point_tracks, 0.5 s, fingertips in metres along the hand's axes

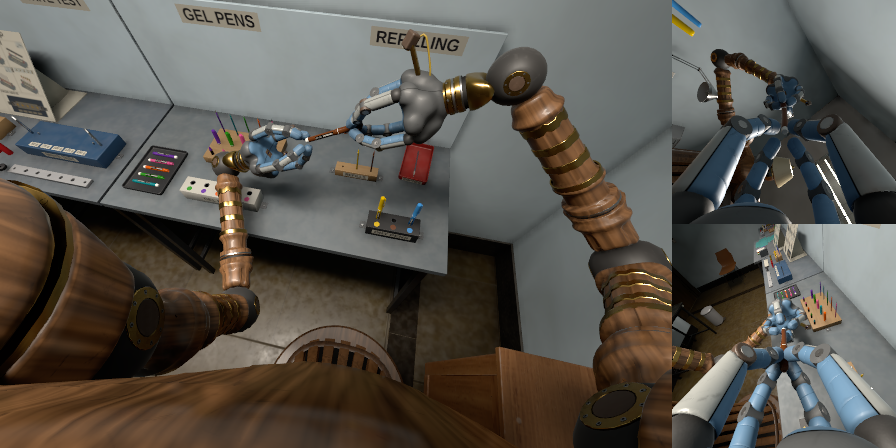R 44 -209 578, -85 8 52, 53 10 84, 7, tips 0 -13 178, 13 -1 178, 0 13 178, -13 0 178. L -85 -196 657, 85 -8 -53, 22 -85 48, 22, tips 0 21 179, 21 0 179, 0 -21 179, -21 0 178. Camera 771, 0 -48 -87
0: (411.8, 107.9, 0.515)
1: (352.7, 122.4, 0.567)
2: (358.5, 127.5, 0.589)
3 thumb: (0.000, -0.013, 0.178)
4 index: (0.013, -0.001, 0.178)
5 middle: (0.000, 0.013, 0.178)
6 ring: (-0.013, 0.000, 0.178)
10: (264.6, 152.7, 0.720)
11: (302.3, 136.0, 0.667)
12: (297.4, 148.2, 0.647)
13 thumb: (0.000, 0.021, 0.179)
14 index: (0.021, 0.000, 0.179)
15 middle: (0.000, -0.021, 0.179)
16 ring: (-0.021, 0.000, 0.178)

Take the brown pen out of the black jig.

0: (377.8, 116.9, 0.550)
1: (326.0, 131.3, 0.604)
2: (330.9, 134.7, 0.621)
3 thumb: (0.000, 0.009, 0.163)
4 index: (-0.018, 0.001, 0.155)
5 middle: (0.000, -0.020, 0.154)
6 ring: (0.019, 0.000, 0.153)
10: (264.3, 152.7, 0.720)
11: (302.0, 135.9, 0.667)
12: (297.1, 148.1, 0.647)
14 index: (0.020, -0.001, 0.179)
16 ring: (-0.021, 0.001, 0.178)
